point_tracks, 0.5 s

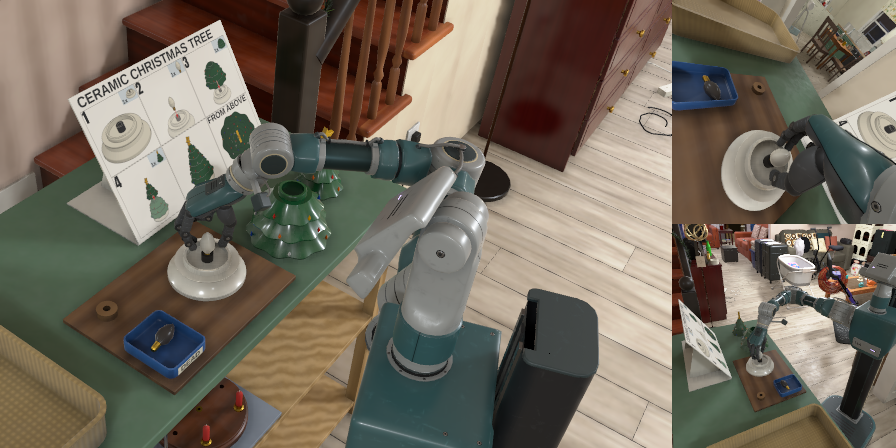R -230 30 1441, -11 74 67, -99 -1 -15, 37, tips 15 21 124, 24 72 126, 7 73 126, -10 40 66, -22 39 59. Camera 1075, 11 -75 -65
0: (206.6, 188.7, 1.361)
1: (222.5, 240.1, 1.445)
2: (190.5, 239.8, 1.437)
3: (0.015, 0.021, 0.124)
4: (0.024, 0.072, 0.126)
5: (0.007, 0.073, 0.126)
6: (-0.010, 0.040, 0.066)
7: (-0.022, 0.039, 0.059)

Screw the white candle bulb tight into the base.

0: (207.1, 188.2, 1.361)
1: (214.8, 230.6, 1.461)
2: (197.6, 249.0, 1.421)
5: (0.007, 0.072, 0.126)
7: (-0.021, 0.039, 0.060)
